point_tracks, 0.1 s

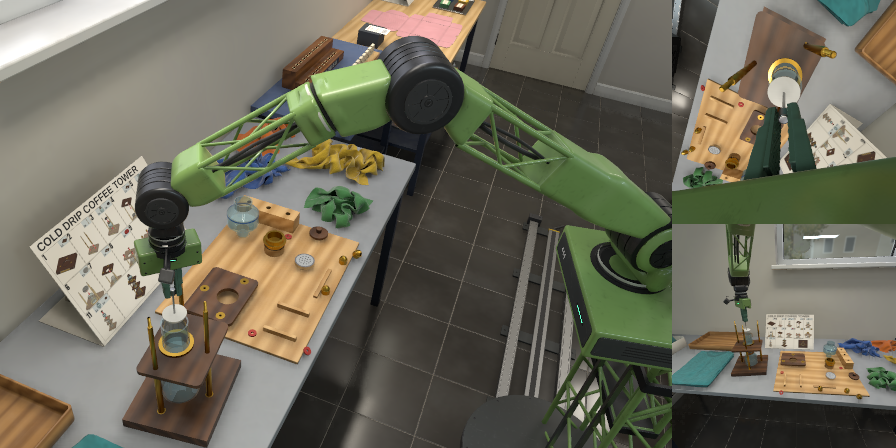R -318 139 1156, -10 78 62, -90 20 -39, 10. Base. Camera 1189, 10 -77 -63
0: (167.3, 248.2, 1.081)
1: (179.7, 292.3, 1.162)
2: (164.0, 296.1, 1.150)
base: (0.000, 0.000, 0.000)

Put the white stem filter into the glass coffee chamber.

0: (167.4, 252.5, 1.086)
1: (176.9, 296.9, 1.165)
2: (166.4, 299.4, 1.157)
